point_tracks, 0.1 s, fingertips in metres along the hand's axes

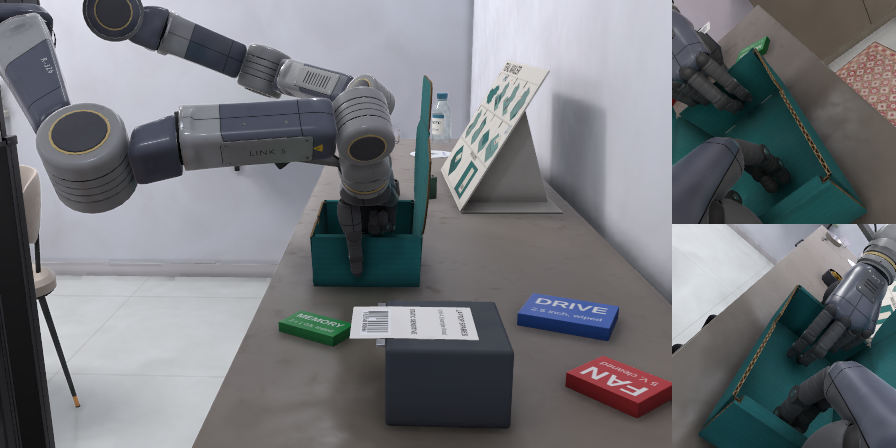R 28 49 996, 2 95 32, 7 -32 94, 14, tips 14 27 125, 23 55 124, 6 57 124, -10 42 53, -21 41 53. L 40 19 1177, 2 96 27, 7 -27 96, 69, tips 15 -6 125, 23 -90 125, 6 -90 125, -10 -40 66, -21 -39 59. Base. Camera 342, -1 -97 -26
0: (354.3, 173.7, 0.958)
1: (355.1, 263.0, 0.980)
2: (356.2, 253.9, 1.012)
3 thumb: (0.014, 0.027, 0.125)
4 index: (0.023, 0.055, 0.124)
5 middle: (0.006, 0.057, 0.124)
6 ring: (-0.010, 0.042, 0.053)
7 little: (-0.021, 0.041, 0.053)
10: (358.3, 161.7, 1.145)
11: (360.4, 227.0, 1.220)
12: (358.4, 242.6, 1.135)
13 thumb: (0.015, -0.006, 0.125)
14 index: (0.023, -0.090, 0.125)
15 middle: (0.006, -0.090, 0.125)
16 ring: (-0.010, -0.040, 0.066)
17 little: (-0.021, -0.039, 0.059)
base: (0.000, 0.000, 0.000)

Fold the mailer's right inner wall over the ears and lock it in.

0: (355.1, 196.7, 0.960)
1: (350.7, 282.8, 0.991)
2: (351.6, 277.0, 1.010)
3 thumb: (0.016, 0.039, 0.123)
4 index: (0.023, 0.056, 0.124)
6 ring: (-0.010, 0.043, 0.058)
10: (359.7, 167.8, 1.146)
11: (361.1, 231.7, 1.222)
12: (359.0, 248.6, 1.140)
14 index: (0.024, -0.086, 0.125)
15 middle: (0.007, -0.089, 0.126)
16 ring: (-0.010, -0.040, 0.065)
17 little: (-0.022, -0.039, 0.060)
